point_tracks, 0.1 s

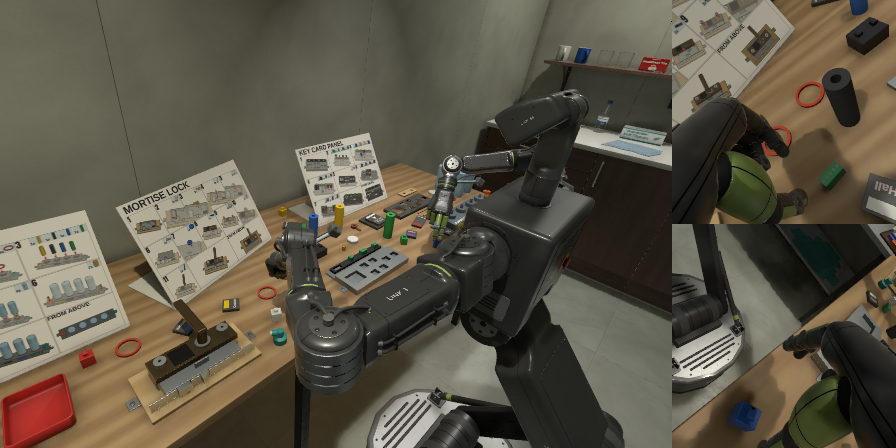R 363 20 1263, -7 87 50, -38 44 -81, 96, tips 15 -12 123, 24 106 124, 7 107 125, -10 40 66, -21 39 60. L -108 148 933, 8 82 57, 56 44 -70, 20, tips 15 -22 124, 15 -71 125, 6 -44 75, -10 -40 67, -21 -39 60. Base. Camera 703, 7 -86 -50
0: (446.5, 197.7, 1.203)
1: (441.3, 221.5, 1.310)
2: (436.4, 236.4, 1.216)
3: (0.015, -0.012, 0.123)
4: (0.024, 0.106, 0.124)
5: (0.007, 0.107, 0.125)
6: (-0.010, 0.040, 0.066)
7: (-0.021, 0.039, 0.060)
10: (285.8, 243.7, 0.864)
11: (296.8, 284.6, 0.918)
12: (289.3, 276.0, 0.947)
13: (0.015, -0.022, 0.124)
14: (0.015, -0.071, 0.125)
15: (0.006, -0.044, 0.075)
16: (-0.010, -0.040, 0.067)
17: (-0.021, -0.039, 0.060)
base: (0.000, 0.000, 0.000)

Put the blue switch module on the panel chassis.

0: (446.5, 197.7, 1.204)
1: (441.3, 221.5, 1.310)
2: (436.4, 236.4, 1.216)
5: (0.007, 0.106, 0.125)
6: (-0.010, 0.040, 0.065)
10: (296.4, 240.4, 0.883)
11: (303.5, 281.7, 0.935)
12: (293.4, 274.6, 0.958)
15: (0.006, -0.044, 0.074)
16: (-0.010, -0.040, 0.066)
